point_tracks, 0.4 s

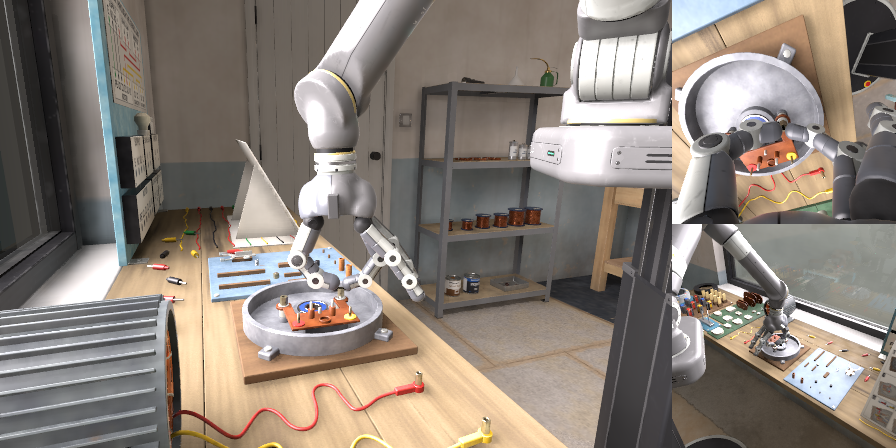R 8 97 628, 5 98 22, 100 -3 -10, 3, tips 0 -14 158, 30 111 167, 0 12 160, -30 111 168. Base. Camera 286, 0 -98 -22
0: (336.8, 208.9, 0.603)
1: (333.1, 286.5, 0.630)
2: (347.9, 286.3, 0.627)
3: (0.000, -0.014, 0.158)
4: (0.030, 0.111, 0.167)
5: (0.000, 0.012, 0.160)
6: (-0.030, 0.111, 0.168)
base: (0.000, 0.000, 0.000)

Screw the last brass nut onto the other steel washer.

0: (337.9, 210.1, 0.599)
1: (333.5, 289.7, 0.620)
2: (346.9, 283.9, 0.639)
3: (0.000, -0.018, 0.158)
4: (0.030, 0.110, 0.167)
5: (0.000, 0.015, 0.161)
6: (-0.030, 0.111, 0.167)
